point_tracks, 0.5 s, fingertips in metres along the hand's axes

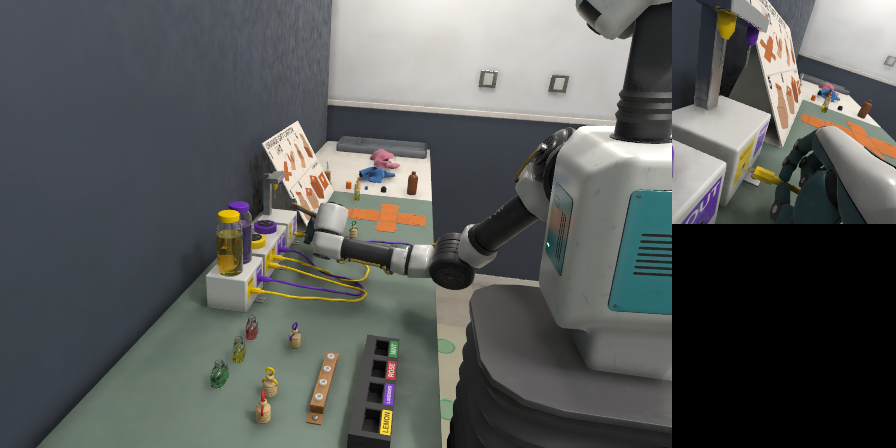R -81 39 1361, -38 65 66, 17 -65 74, 0, tips 18 37 106, 20 52 108, 7 45 62, -10 44 56, -22 42 51. Base. Camera 573, 5 -93 -37
0: (321.9, 208.5, 1.282)
1: (305.9, 239.1, 1.354)
2: (307.4, 234.3, 1.368)
3 thumb: (0.018, 0.037, 0.106)
4 index: (0.020, 0.052, 0.108)
5 middle: (0.007, 0.045, 0.062)
6 ring: (-0.010, 0.044, 0.056)
7 little: (-0.022, 0.042, 0.051)
base: (0.000, 0.000, 0.000)

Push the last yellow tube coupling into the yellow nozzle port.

0: (319.4, 208.0, 1.285)
1: (302.3, 238.5, 1.355)
2: (303.7, 233.7, 1.369)
3 thumb: (0.019, 0.048, 0.100)
4 index: (0.021, 0.041, 0.101)
7 little: (-0.021, 0.042, 0.051)
